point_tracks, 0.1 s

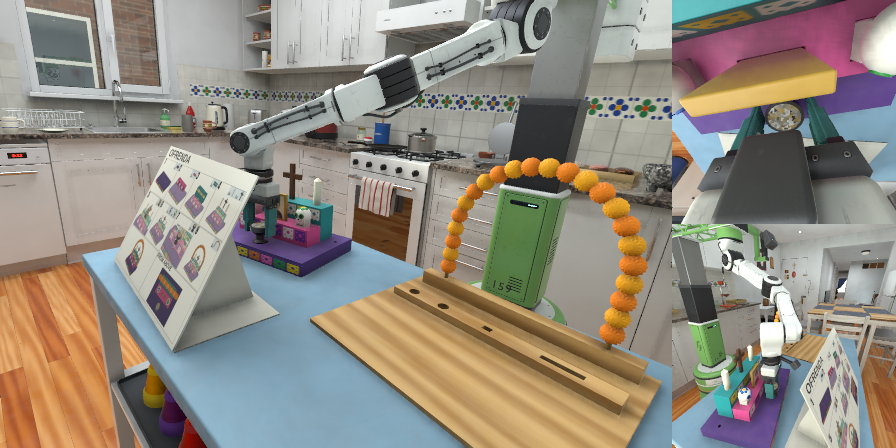R -195 12 935, -5 95 30, 83 21 -51, 61. Base. Camera 375, 6 -95 -30
0: (258.2, 181.4, 0.898)
1: (247.5, 224.4, 0.955)
2: (270.7, 231.2, 0.914)
base: (0.000, 0.000, 0.000)

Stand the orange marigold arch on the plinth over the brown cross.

0: (258.3, 175.9, 0.894)
1: (247.5, 219.5, 0.951)
2: (270.8, 226.1, 0.909)
